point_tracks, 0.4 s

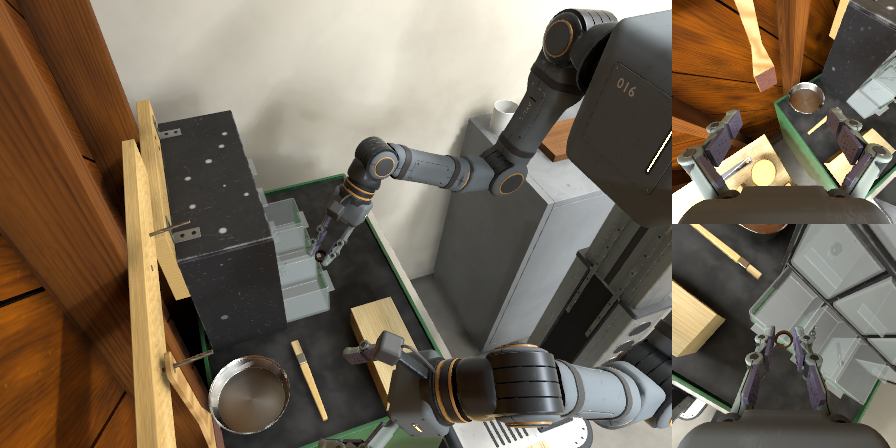R -29 58 981, -46 80 39, -81 -56 20, 24. L 0 216 583, -78 27 56, 25 -69 68, 106. Camera 894, -1 -68 -73
0: (348.2, 203.9, 0.934)
1: (329.5, 257.0, 0.977)
2: (312.6, 245.0, 0.985)
10: (421.3, 391.6, 0.516)
11: (347.1, 353.2, 0.626)
12: (321.7, 450.0, 0.541)

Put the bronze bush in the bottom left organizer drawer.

0: (329.5, 212.8, 0.914)
1: (308.4, 262.1, 0.966)
2: (300.4, 256.8, 0.969)
10: (420.3, 392.1, 0.516)
11: (346.3, 353.5, 0.626)
12: (320.7, 450.3, 0.541)
